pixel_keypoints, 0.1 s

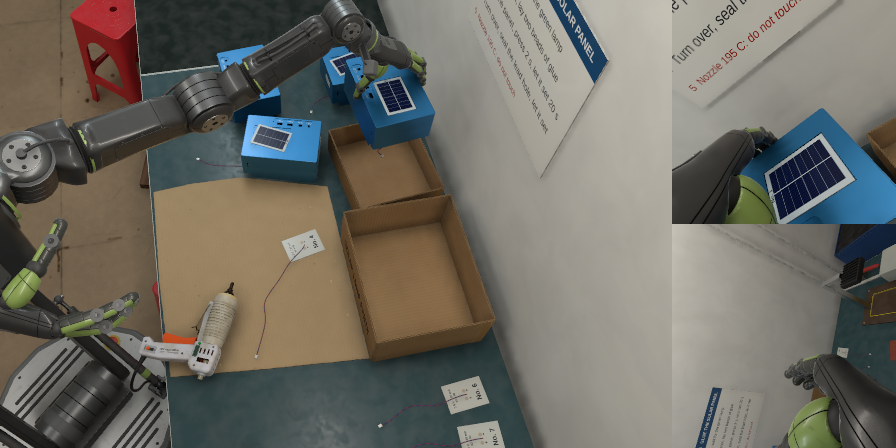R -284 48 737, 69 -66 29, 67 74 9, 96, tips 15 -12 123, 21 106 124, 4 106 126, -13 107 122, -28 103 103. L 112 -283 1317, -3 50 86, -95 25 -18, 96, tips 16 24 117, 21 -118 117, 4 -117 119, -12 -117 116, -28 -110 98. Camera 2083, 4 -49 -87

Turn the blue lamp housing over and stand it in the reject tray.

R173668500t500500500i500500500m500500500r500500500l500501499 L558233500t497487504i499515505m501509502r500507503l500500500
